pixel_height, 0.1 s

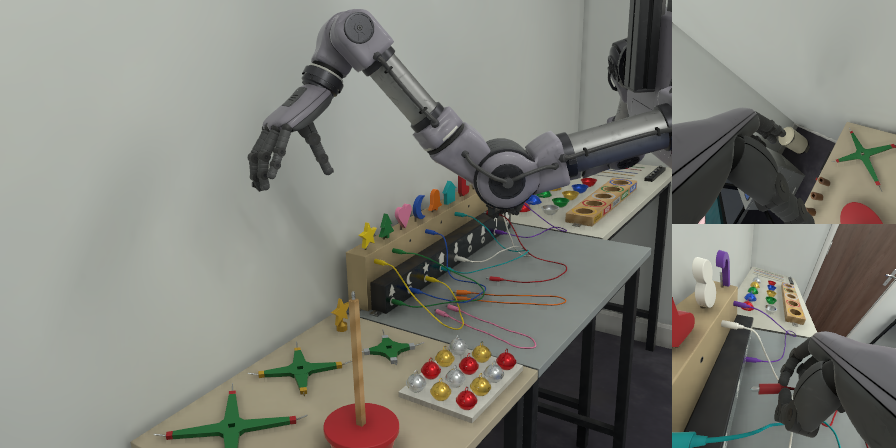R 407 693 1915, -18 95 24, 86 3 50, 0, tips 14 37 108, 21 52 110, 5 45 63, -12 43 56, -28 40 51. L -86 309 1105, 5 99 -9, 90 -1 44, 96, tips 15 12 123, 26 -105 124, 5 -106 125, -16 -106 122, -40 -102 103. Base. Camera 806, -2 34 94, 100 6 0

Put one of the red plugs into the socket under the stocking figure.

R492211115496506497501t502511495i499489493m500500500r500500500l500500500 L292174497 B500500500
